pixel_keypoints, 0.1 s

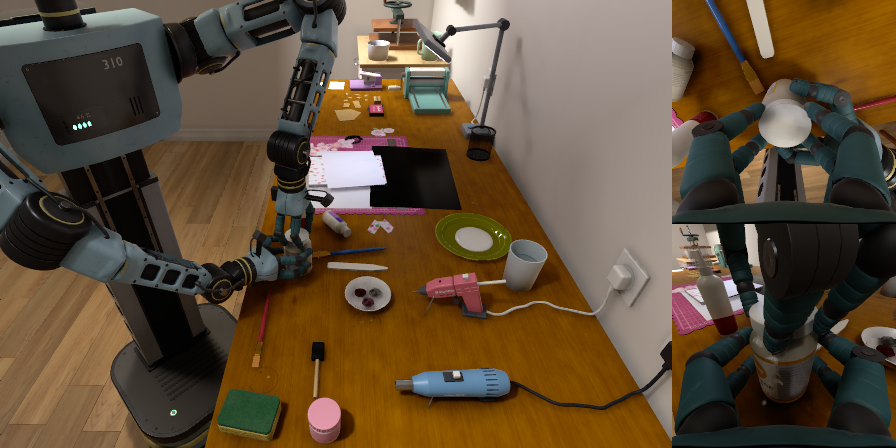R -93 64 979, 71 -25 66, 69 44 -57, 57, tips 19 -37 131, 19 36 131, -19 36 131, -19 -37 131. L -92 25 953, 1 79 61, -30 59 -75, 38, tips 20 27 130, 19 -27 130, -19 -24 130, -19 27 130. Camera 711, -1 -79 -61

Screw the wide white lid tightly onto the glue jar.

R418564499451529496468548505t500522496i500464489m500465489r500536489 L456449499456522505463506493t498479493i503533485m504529487r503466485
